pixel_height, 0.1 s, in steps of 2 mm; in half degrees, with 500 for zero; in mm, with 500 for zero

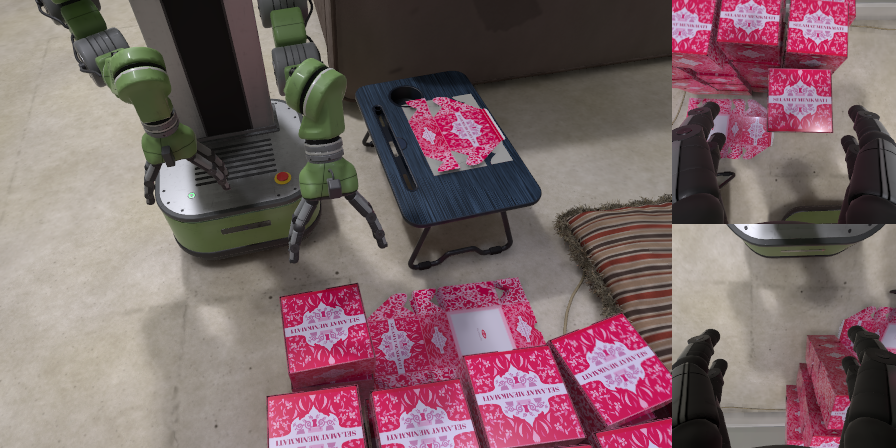R -325 684 635, 0 100 0, 98 0 22, 126, tips 18 -74 147, 18 74 147, -18 74 147, -18 -74 147. L -28 653 461, 8 87 -49, -99 0 -17, 126, tips 18 74 147, 18 -74 146, -18 -74 146, -18 74 146. Camera 1214, -4 79 61, 100 4 0

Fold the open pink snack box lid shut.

R187184265 L336244281500500500500t500500500i500500500m500500500r500500500
